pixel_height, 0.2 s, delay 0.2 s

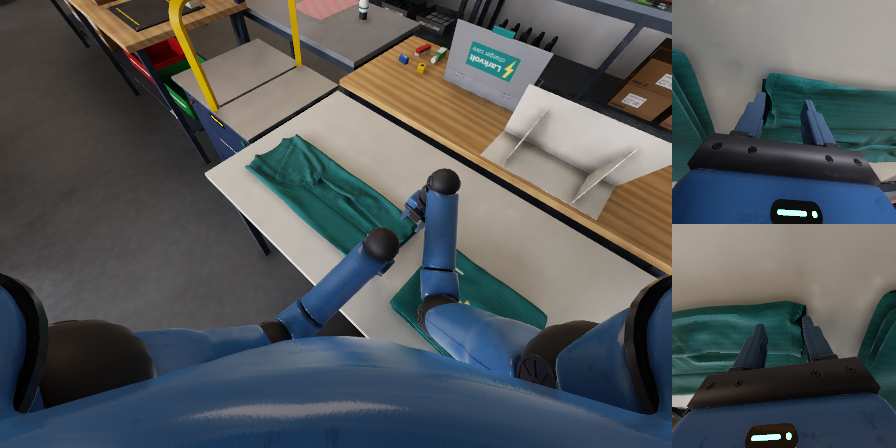R 251 728 430, -9 99 9, 70 12 -70, 50. L 104 729 285, 1 98 19, -70 -12 70, 50. Base. Head 0 60. Camera 776, 0 87 50, 100 0 0

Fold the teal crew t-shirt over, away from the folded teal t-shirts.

R411223039 L370264040499500501500 B500500500
